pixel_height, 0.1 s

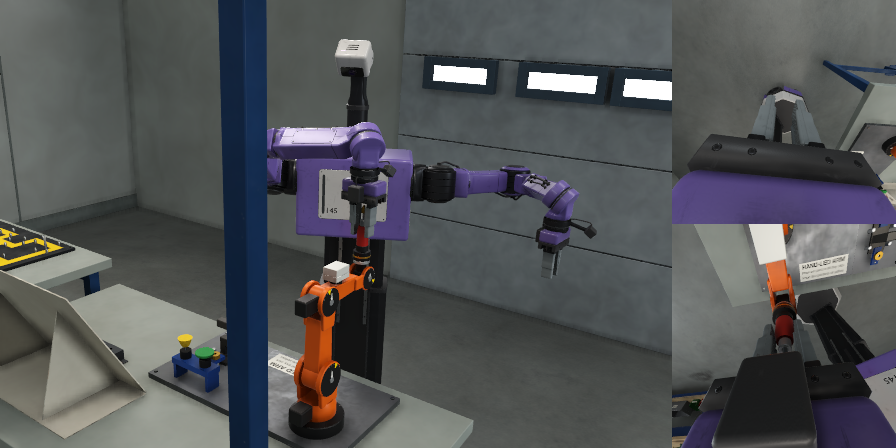R 76 472 1424, 0 100 0, -83 0 56, 28. L 600 635 1601, -1 100 0, -65 -1 -76, 26. Base. Camera 925, 1 31 95, 100 -3 0

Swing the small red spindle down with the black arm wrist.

R362230451500500499472 L549271290 B500500500
